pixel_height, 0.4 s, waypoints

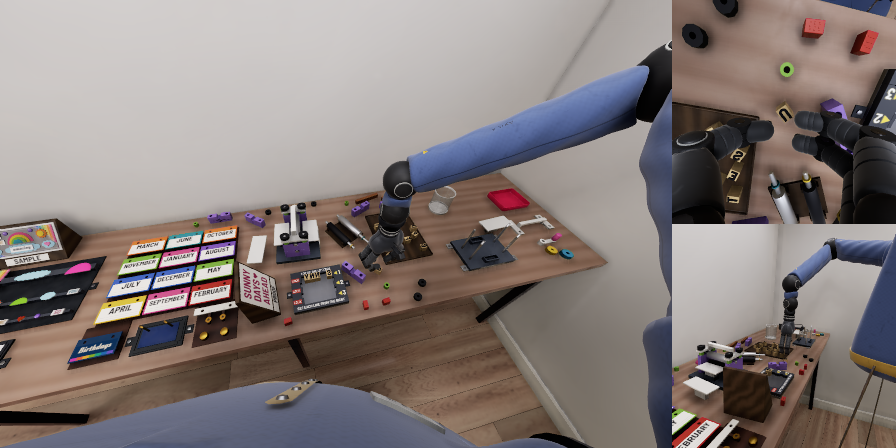R 156 688 431, 0 100 1, -94 0 -34, 21, tips 0 -23 158, 15 21 160, -15 21 160. Base. Camera 754, 0 74 67, 100 0 0

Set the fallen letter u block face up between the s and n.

R379262065500441500495t500502500i500498500m500498500 B500500500
